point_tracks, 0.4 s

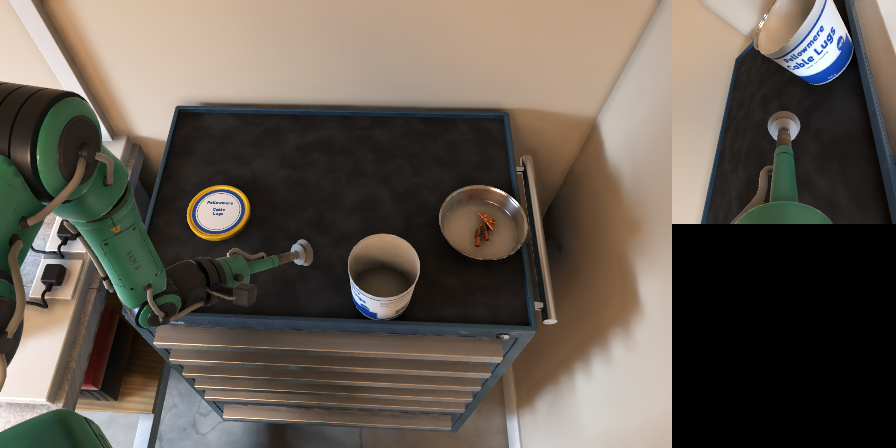R -53 47 932, 70 -18 69, 7 98 18, 40. Camera 880, -3 -51 -86
0: (243.8, 268.5, 0.849)
1: (301.6, 233.8, 0.927)
2: (304.5, 269.2, 0.937)

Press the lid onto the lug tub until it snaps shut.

0: (241.6, 245.9, 0.848)
1: (287.7, 219.0, 0.948)
2: (285.4, 253.9, 0.957)
